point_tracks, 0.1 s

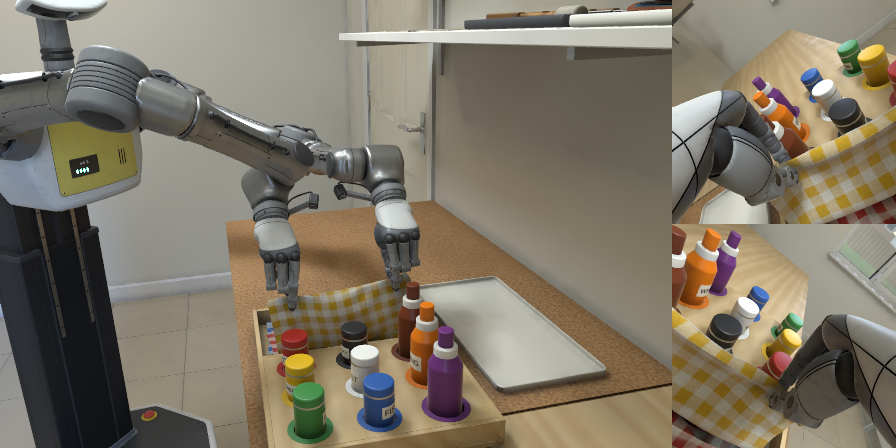R -79 135 1006, 8 99 13, 17 12 -98, 0, tips 18 44 133, 18 59 135, 7 48 68, -11 46 60. L 105 103 1030, 8 99 14, -17 -12 98, 0, tips 18 -45 133, 18 -59 134, 7 -49 68, -11 -47 60. Base. Camera 568, -4 -95 -32
0: (283.5, 232.4, 0.990)
1: (289.1, 299.0, 1.015)
2: (290.2, 301.9, 0.996)
3: (0.018, 0.044, 0.133)
4: (0.018, 0.059, 0.135)
5: (0.007, 0.048, 0.068)
6: (-0.011, 0.046, 0.060)
10: (389.7, 214.3, 1.013)
11: (392.5, 279.9, 1.039)
12: (395.6, 282.3, 1.020)
13: (0.018, -0.045, 0.133)
14: (0.018, -0.059, 0.134)
15: (0.007, -0.049, 0.068)
16: (-0.011, -0.047, 0.060)
base: (0.000, 0.000, 0.000)

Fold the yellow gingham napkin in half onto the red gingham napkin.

0: (283.9, 235.2, 0.986)
1: (289.7, 302.3, 1.010)
2: (290.9, 305.1, 0.990)
3: (0.021, 0.073, 0.119)
4: (0.023, 0.032, 0.120)
6: (-0.011, 0.046, 0.061)
10: (390.4, 217.6, 1.010)
11: (393.5, 283.4, 1.035)
12: (396.6, 285.8, 1.016)
13: (0.021, -0.071, 0.120)
14: (0.023, -0.033, 0.121)
15: (0.007, -0.048, 0.068)
16: (-0.011, -0.046, 0.060)
